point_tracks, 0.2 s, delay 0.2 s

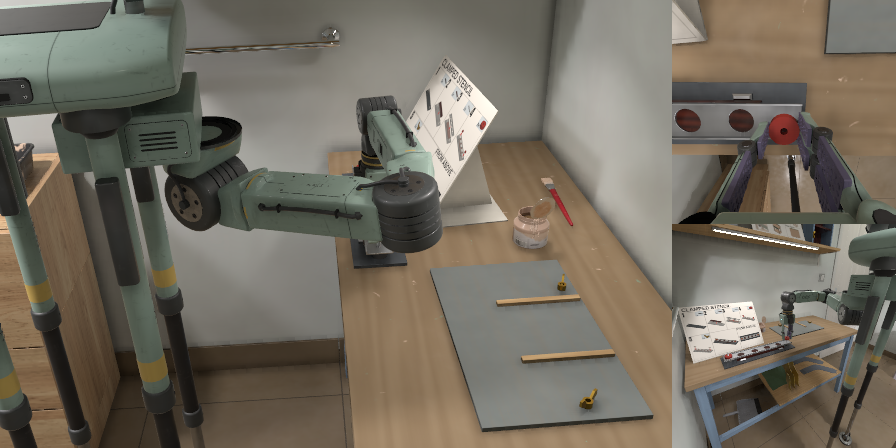R 87 10 1478, 4 87 49, 5 49 -87, 36. Base. Camera 809, -4 -87 -49
0: (376.9, 174.5, 1.419)
1: (376.3, 221.0, 1.502)
2: (379.1, 234.5, 1.454)
base: (0.000, 0.000, 0.000)

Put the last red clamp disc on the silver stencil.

0: (376.9, 184.4, 1.430)
1: (376.4, 231.2, 1.508)
2: (378.7, 242.6, 1.468)
